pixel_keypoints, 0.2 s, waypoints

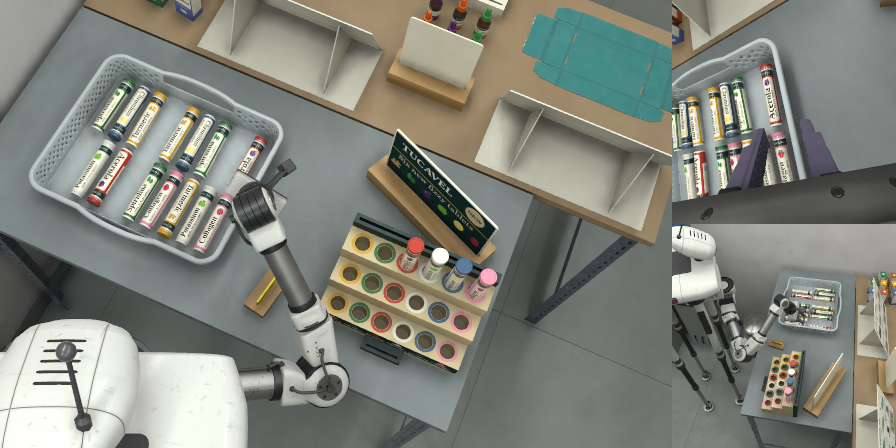R -159 -76 1574, -7 -23 97, 85 50 18, 35. Base. Camera 2494, 7 -37 -93

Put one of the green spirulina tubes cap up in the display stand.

R402429515390409514413430515
